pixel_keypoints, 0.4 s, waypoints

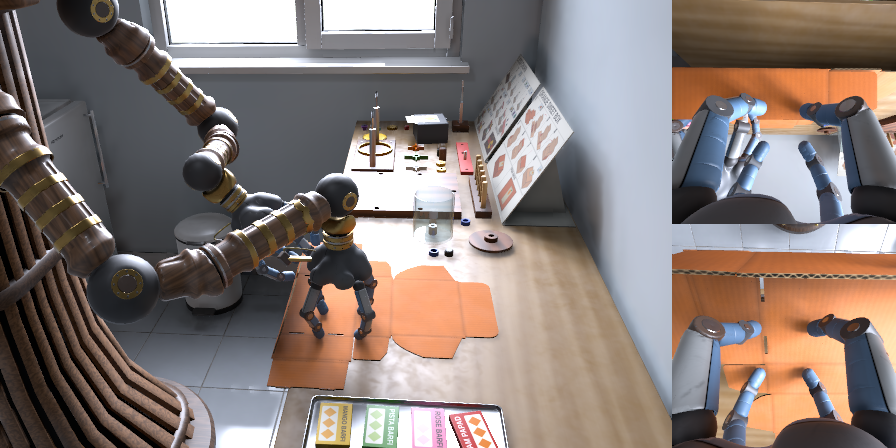R 10 197 1326, 3 89 46, 76 -32 56, 94, tips 0 -57 179, 57 0 179, -1 57 179, -56 -1 179. L -77 71 1422, 72 64 26, -42 11 90, 71, tips 0 44 178, 49 2 179, 0 -47 179, -47 0 179. Base. Camera 799, -3 -89 -45

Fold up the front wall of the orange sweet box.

R502574506482666503525631506t500500500i499500501m502501500r495504502 L436502503468555505485551500t500502500i494494499m500499500r499500500 B500500500
